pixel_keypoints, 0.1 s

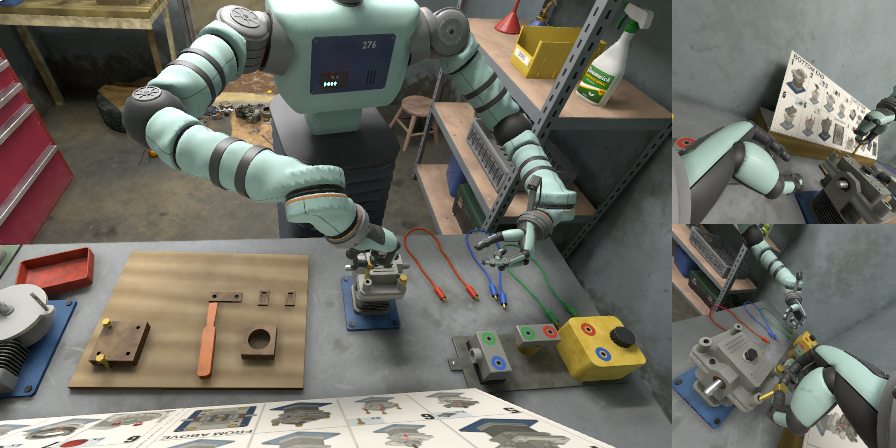R 59 72 602, -6 69 72, 99 -5 13, 3, tips 15 27 90, 16 47 92, 6 37 53. L 281 56 693, -98 20 9, -9 -72 69, 12, tips 13 -22 104, 13 -56 105, 5 -37 62. Base. Camera 678, 6 -69 -72

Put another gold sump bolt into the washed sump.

R542490503530567504540566502t501506498i501494497m500499501 L711525500642531503650555497t500500500i500500500m500500500 B500500500
